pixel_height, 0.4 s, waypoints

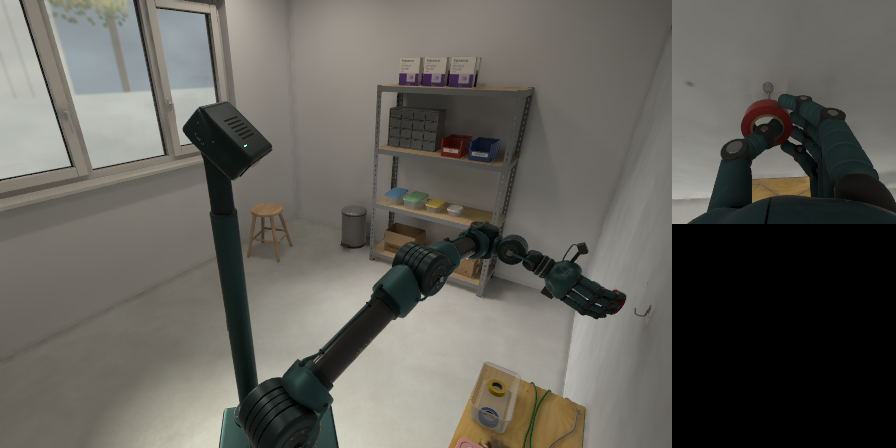R 676 538 717, 75 29 -59, -61 -3 -79, 5, tips 0 -10 144, 35 2 145, 12 13 147, -12 13 147, -35 2 145. Camera 1095, 0 41 91, 100 0 0

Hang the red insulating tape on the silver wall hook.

R617307552499501500495t500511495i500500500m500490496r500490496l500500500
